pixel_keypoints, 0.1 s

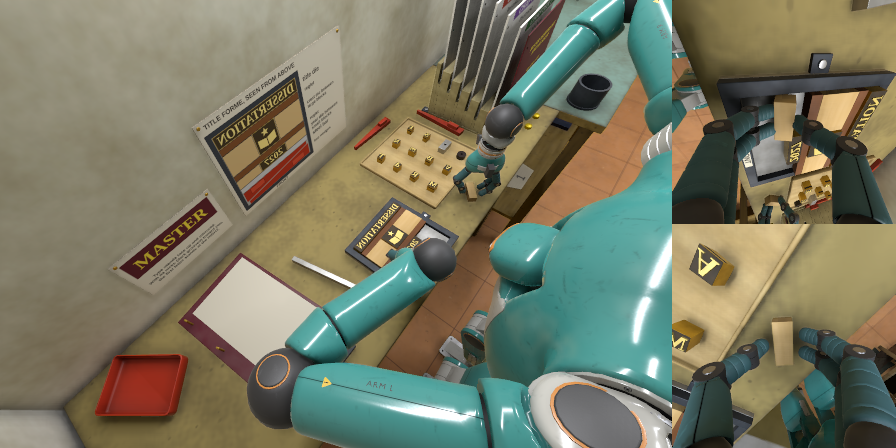R 381 -98 867, 9 52 85, 100 -3 -9, 32, tips 0 -25 145, 12 24 146, -12 24 147. L 164 109 747, 0 21 98, -75 -65 14, 15, tips 0 17 144, 12 -16 146, -12 -16 146. Base. Camera 740, -8 -52 -85

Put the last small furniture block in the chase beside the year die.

R648401502623447503645446502t500500500i500500500m500501499 L579561502564563501570571503t500472485i500524489m500523489 B500500500
